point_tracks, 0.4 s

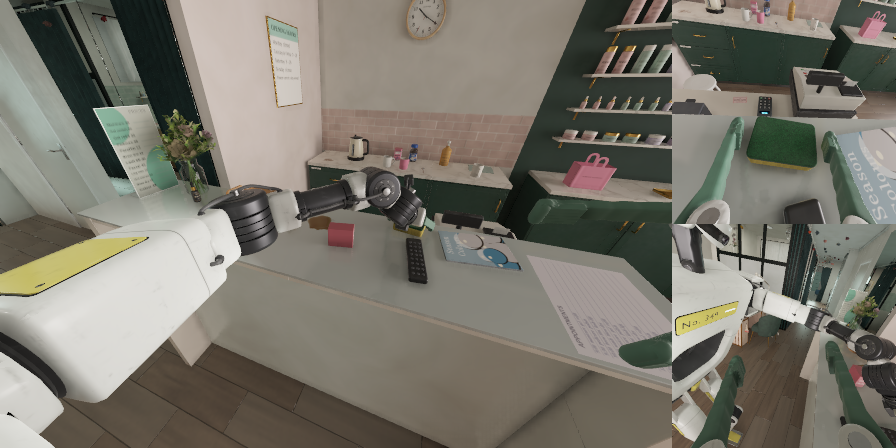R 233 40 208, -97 14 19, 1 -78 62, 124. L 247 -11 746, 40 12 91, 87 26 -41, 120. Camera 422, 0 -84 -54
0: (757.7, 251.1, 0.185)
1: (653.8, 356.0, 0.163)
2: (541.8, 208.8, 0.253)
10: (405.2, 213.9, 0.637)
11: (431.3, 225.2, 0.717)
12: (388.8, 214.5, 0.775)

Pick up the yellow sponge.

0: (758.2, 251.4, 0.185)
1: (654.3, 356.4, 0.163)
2: (542.1, 208.9, 0.252)
10: (404.8, 215.2, 0.639)
11: (425.5, 225.0, 0.726)
12: (393.8, 216.7, 0.770)
